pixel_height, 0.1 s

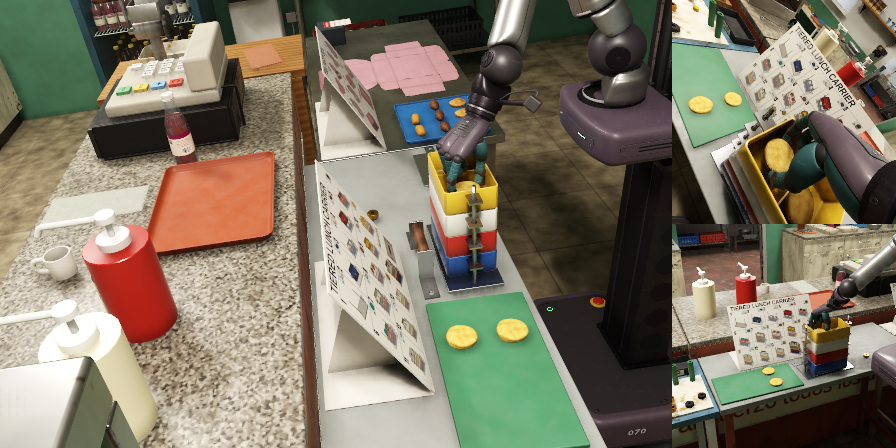R 170 667 1053, 1 100 -1, -82 0 -58, 33, tips 15 13 124, 15 79 126, 6 45 63, -10 42 56, -22 42 51. Base. Camera 872, -7 56 82, 99 13 0

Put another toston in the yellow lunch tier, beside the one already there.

R465192191500500500485t500512499i501489499r500500500l501499501 B500500500
